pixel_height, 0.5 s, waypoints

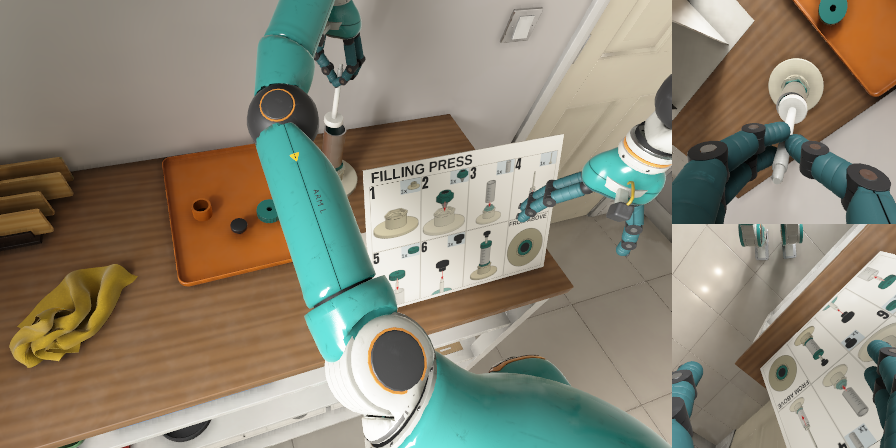R 403 473 366, 0 100 0, -91 0 42, 126, tips 0 -75 146, 12 74 147, -12 74 147. L 47 473 697, 12 99 0, -88 11 47, 0, tips 0 10 145, 12 -3 144, -12 -11 147. Base. Camera 772, 7 80 59, 100 -9 0

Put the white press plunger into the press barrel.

R573227298500500500500 L338077294501494500500t500497499i500499500m500507497 B500500500
